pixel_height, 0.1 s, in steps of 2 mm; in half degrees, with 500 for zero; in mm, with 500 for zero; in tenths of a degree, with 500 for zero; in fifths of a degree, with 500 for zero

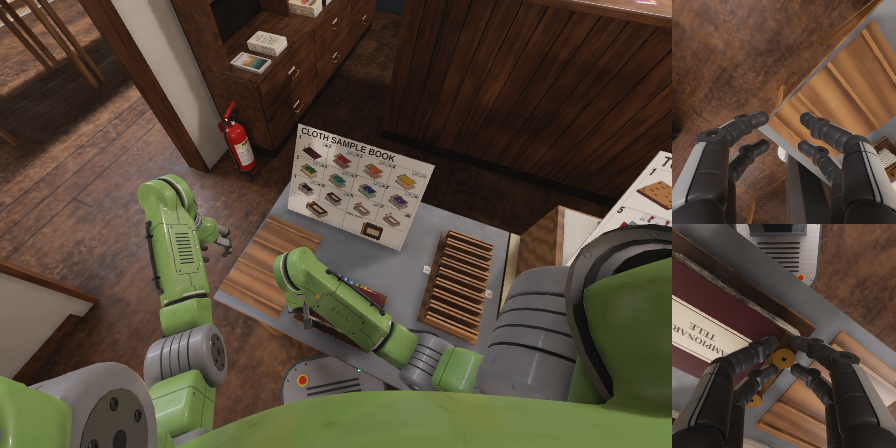R -76 775 197, 0 100 0, -98 0 -20, 12, tips 19 -14 147, 18 15 147, -18 15 147, -18 -15 147. L -334 703 322, 0 100 1, 95 0 32, 34, tips 18 25 147, 18 -25 147, -18 -25 147, -18 25 146. Base. Head -10 60. Camera 1651, 0 87 50, 100 0 0

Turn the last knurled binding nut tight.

R307302438500441500500t500500500i500500501m500500500r500501500 L213250474500500500501t500500500i500500500m500500500r500500500 B500500500
